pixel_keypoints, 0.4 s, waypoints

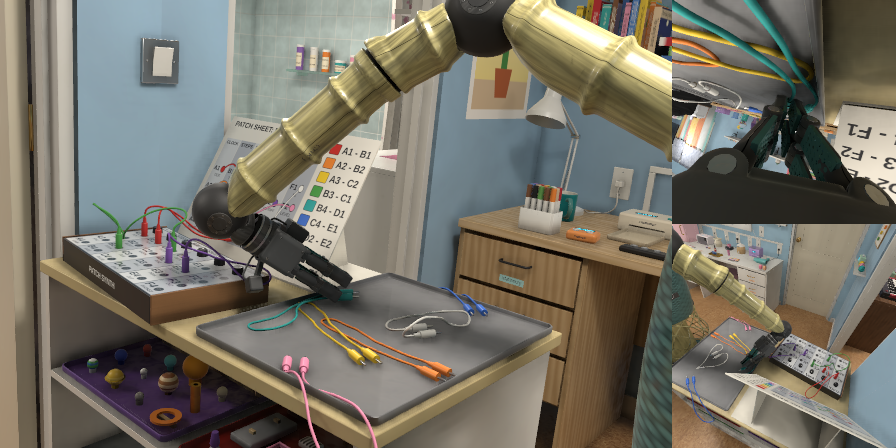R -2 100 1139, 76 52 39, -31 -25 92, 5. Base. Camera 1217, 8 -97 -23

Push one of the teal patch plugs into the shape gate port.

R455479466500542498492538490 B500500500
